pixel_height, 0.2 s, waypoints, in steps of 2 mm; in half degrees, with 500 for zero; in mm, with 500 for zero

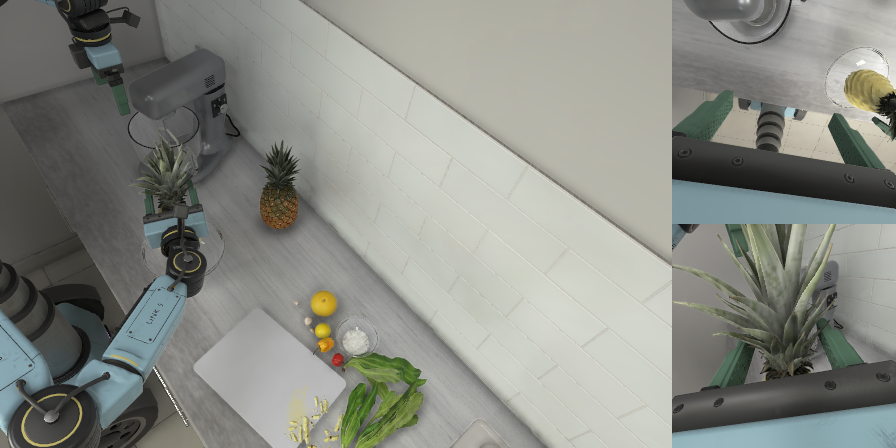R -263 703 621, -35 1 94, 94 -5 35, 72. L -402 600 789, 0 100 0, 63 0 -78, 110. Camera 1763, 9 78 62, 99 -12 0

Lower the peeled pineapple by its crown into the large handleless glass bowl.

R171199516501500500496 L111092582
